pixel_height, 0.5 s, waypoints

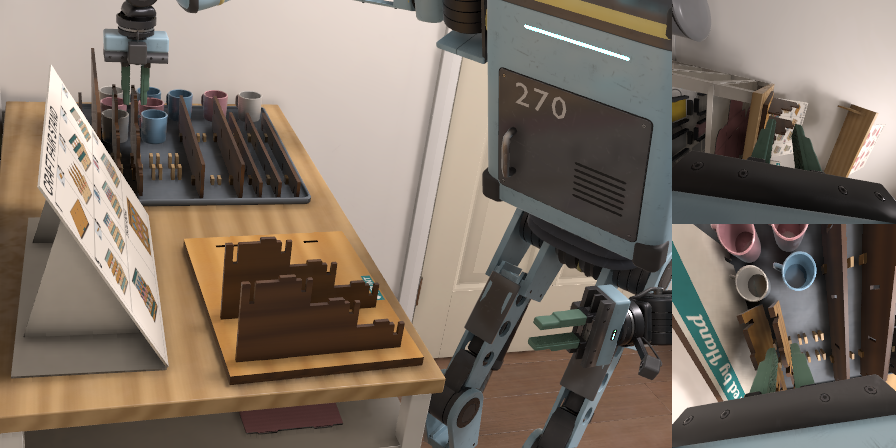R -302 592 1559, 0 100 0, 96 0 27, 19. L 370 674 1033, -93 -1 -36, 1 -100 0, 24. Base. Camera 724, 5 46 89, 99 -12 0

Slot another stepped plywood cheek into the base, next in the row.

R134109106500500499500 L541332051499501499500 B500500500
